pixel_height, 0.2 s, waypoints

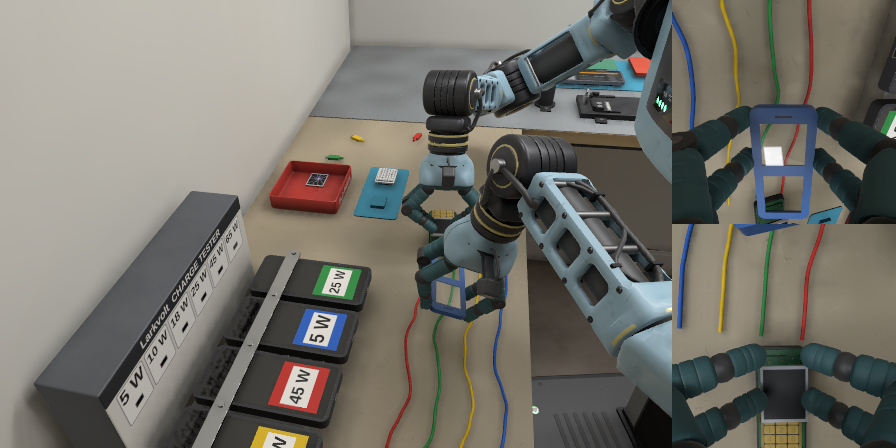R 139 539 663, -5 94 -33, -99 0 15, 20, tips 19 -18 109, 19 18 109, -19 20 110, -19 -20 110. L 117 508 496, -30 95 11, -94 -31 13, 40, tips 19 28 130, 19 -29 131, -19 -28 131, -19 28 131. Base. Camera 577, -4 61 79, 100 6 0

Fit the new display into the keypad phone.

R444240027500500500501t500500500i500500500m500493496r500506497 L447295069500500500485t500458478i501558449m500558449r500443453
